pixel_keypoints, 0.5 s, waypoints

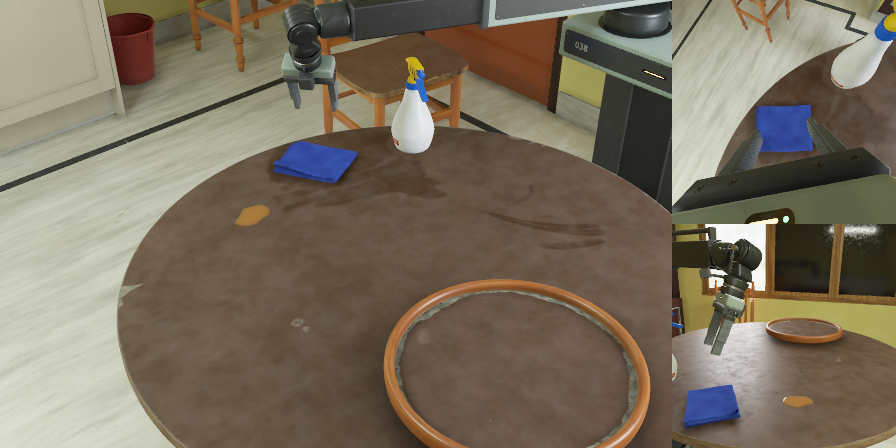R -46 -278 2029, 11 51 85, 98 9 -18, 76. Camera 1145, -3 -81 -59

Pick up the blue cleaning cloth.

R473302518461350517500354517
